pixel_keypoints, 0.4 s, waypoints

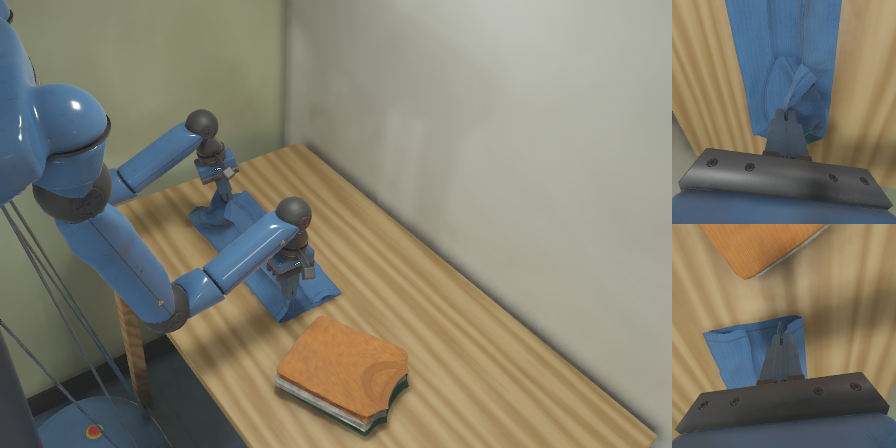R -107 154 1590, -9 78 62, -79 32 -52, 2. L -279 -76 1784, 14 68 72, -92 37 -16, 3. Base. Camera 2016, 6 -77 -64

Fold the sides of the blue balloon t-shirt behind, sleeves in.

R465540514461599509456602511 L394405520399459518405458517 B500500500
